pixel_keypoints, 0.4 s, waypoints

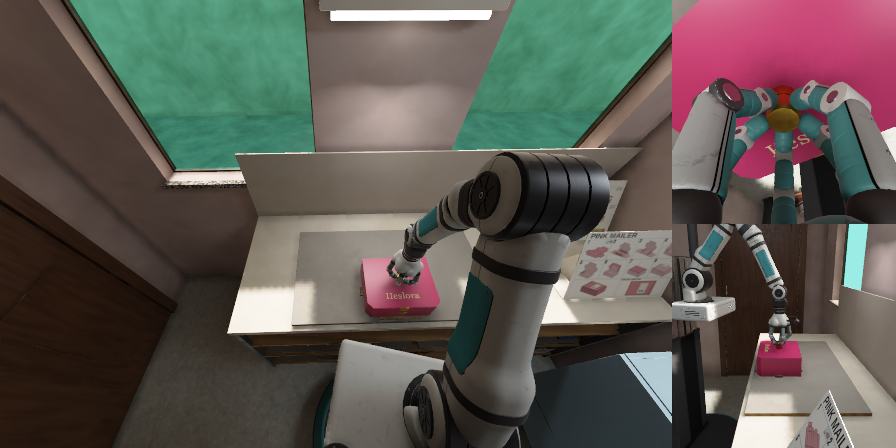R 249 201 854, 0 66 76, 9 75 -65, 27, tips 0 -22 146, 21 -6 147, 12 17 147, -12 17 147, -21 -6 147. Base. Camera 921, 0 -66 -76

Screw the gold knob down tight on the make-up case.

R571552500560567503567586496t500497499i502499499m502502499r498502499l497500499 B500500500
